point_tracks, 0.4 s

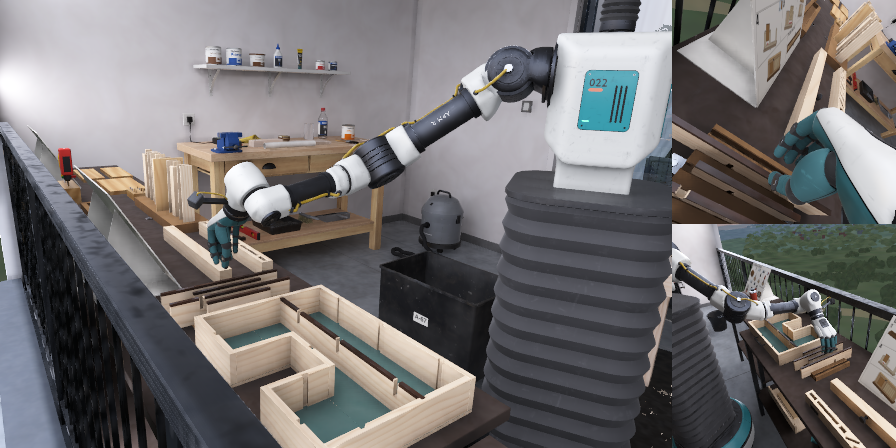R -261 83 1112, -3 96 28, -59 -24 77, 17, tips 15 31 125, 21 63 126, 4 63 125, -12 64 122, -27 65 109. Base. Camera 509, 3 -96 -28
0: (218.9, 208.4, 1.079)
1: (224.1, 261.8, 1.098)
2: (217.5, 256.9, 1.127)
3: (0.015, 0.031, 0.125)
4: (0.021, 0.063, 0.126)
5: (0.004, 0.063, 0.125)
6: (-0.012, 0.064, 0.122)
7: (-0.027, 0.065, 0.109)
base: (0.000, 0.000, 0.000)

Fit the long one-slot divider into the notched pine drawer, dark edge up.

0: (219.5, 225.2, 1.091)
1: (224.6, 277.7, 1.110)
2: (218.1, 272.5, 1.139)
6: (-0.012, 0.063, 0.122)
